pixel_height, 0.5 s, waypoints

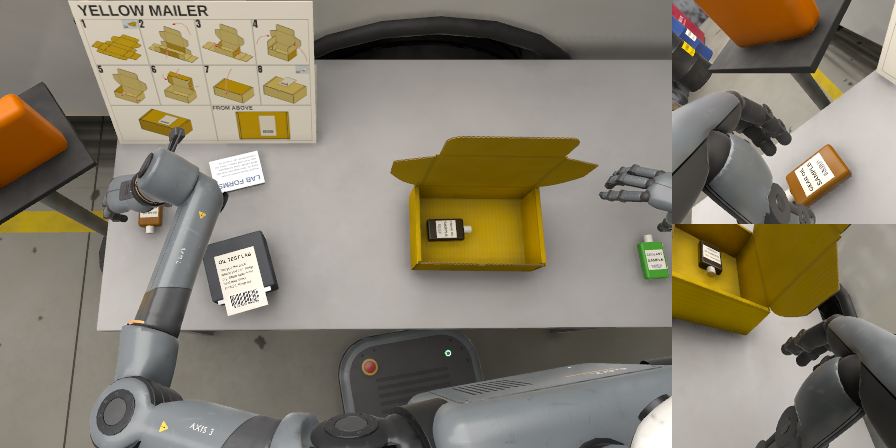R 565 889 263, -2 99 12, -82 -9 57, 96, tips 17 -13 122, 29 106 123, 6 107 125, -18 107 121. L -355 933 286, 1 100 0, 100 -1 -1, 64, tips 17 -7 124, 27 -86 124, 6 -87 125, -16 -87 121. Base. Camera 1014, 1 97 25, 100 -1 0

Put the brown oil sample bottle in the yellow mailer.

R635207125t500500500i501501500m500500500r500500500 L136199080500494501501t500500500i500500500m500500500r500501500 B500500500
